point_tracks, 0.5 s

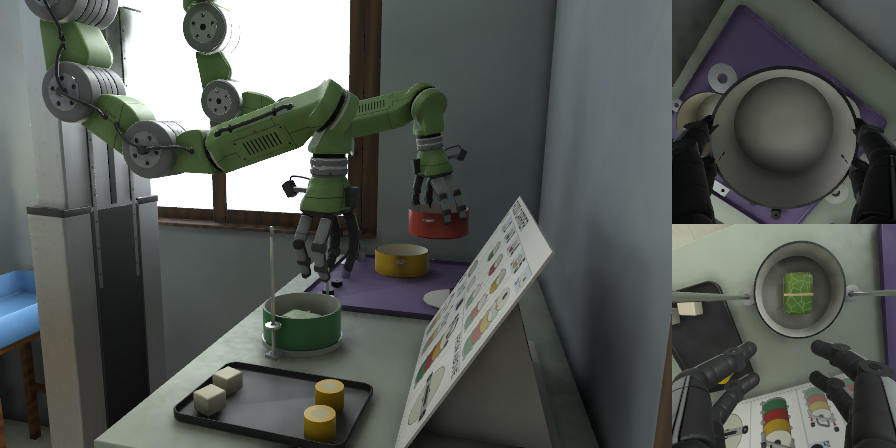R -13 70 852, -1 98 19, 53 -16 84, 54, tips 18 -35 146, 18 35 146, -18 35 146, -18 -35 146. L 238 -26 1209, 16 96 24, 33 18 -93, 126, tips 19 73 145, 18 -73 146, -18 -72 146, -18 72 146. Base. Camera 384, 1 -98 -19
0: (327.7, 192.9, 0.829)
1: (314.2, 270.7, 0.821)
2: (338.7, 260.5, 0.883)
3: (0.018, -0.035, 0.146)
4: (0.018, 0.035, 0.146)
5: (-0.018, 0.035, 0.146)
6: (-0.018, -0.035, 0.146)
10: (431.1, 161.0, 1.180)
11: (454.0, 217.1, 1.141)
12: (421.8, 207.1, 1.277)
13: (0.019, 0.073, 0.145)
14: (0.018, -0.073, 0.146)
15: (-0.018, -0.072, 0.146)
16: (-0.018, 0.072, 0.146)
base: (0.000, 0.000, 0.000)

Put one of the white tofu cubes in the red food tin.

0: (270.6, 205.6, 0.719)
1: (259.3, 293.5, 0.720)
2: (284.4, 283.7, 0.764)
3: (0.018, -0.025, 0.146)
4: (0.018, 0.025, 0.146)
5: (-0.018, 0.025, 0.146)
6: (-0.018, -0.025, 0.146)
10: (386.0, 125.0, 1.047)
11: (406.4, 187.2, 1.010)
12: (382.1, 179.6, 1.139)
13: (0.018, 0.039, 0.150)
14: (0.019, -0.020, 0.150)
15: (-0.017, -0.023, 0.150)
16: (-0.017, 0.015, 0.148)
